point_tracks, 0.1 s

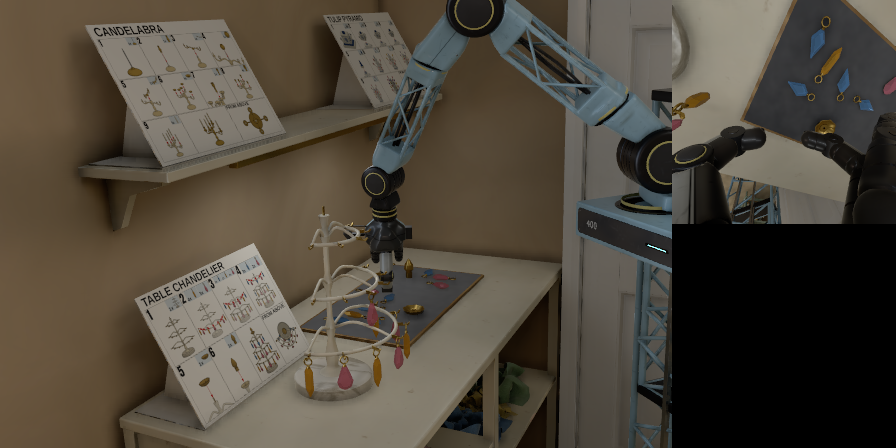R 129 148 1931, 6 92 38, 6 -38 92, 42, tips 0 -34 158, 30 122 159, 0 31 160, -30 124 157. Base. Camera 788, -5 -97 -26
0: (384.7, 237.9, 1.886)
1: (386.4, 287.3, 1.902)
2: (386.5, 276.1, 1.960)
3: (0.000, -0.034, 0.158)
4: (0.030, 0.122, 0.159)
5: (0.000, 0.031, 0.160)
6: (-0.030, 0.124, 0.157)
base: (0.000, 0.000, 0.000)

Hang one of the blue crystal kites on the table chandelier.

0: (365.3, 245.0, 1.934)
1: (371.0, 293.1, 1.947)
2: (370.5, 282.5, 2.006)
4: (0.030, 0.126, 0.155)
5: (0.000, 0.032, 0.160)
